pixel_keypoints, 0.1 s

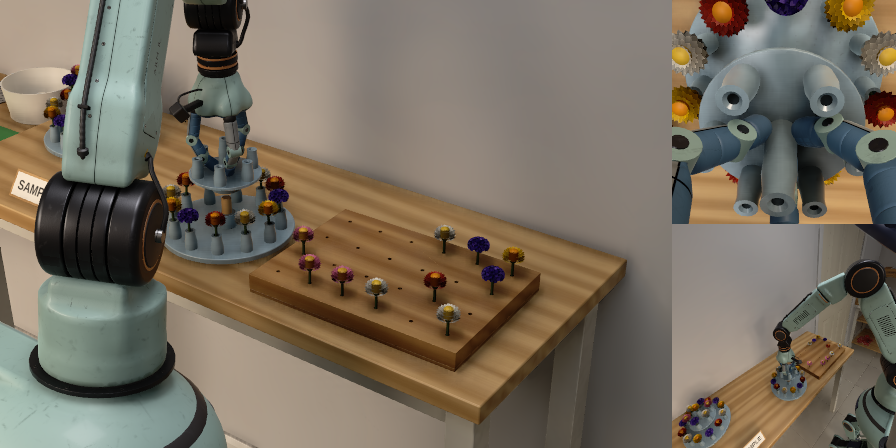R -171 -94 1712, 1 88 48, -42 -43 80, 15, tips 0 -17 146, 12 7 145, -13 8 145. Base. Camera 1713, -1 -88 -48

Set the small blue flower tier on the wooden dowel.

R383299501390412504385405497t500511495i487492492m513492492 B500500500
